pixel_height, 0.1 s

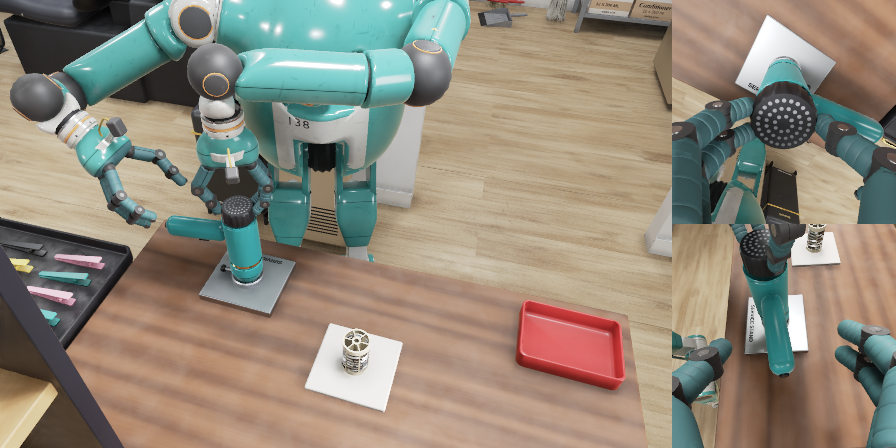R -283 569 666, 73 65 -23, -30 0 -95, 85, tips 0 -52 145, 12 51 147, -12 51 147. L -156 568 648, 0 100 2, -98 0 -19, 45, tips 0 32 145, 12 -30 147, -12 -29 146. Base. Camera 763, 1 69 73, 100 -1 0

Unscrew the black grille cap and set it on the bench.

R161196194500500500501t500500500i500500500m500500500 L237203196500447499485t500476492i500518495m500518495 B500500500
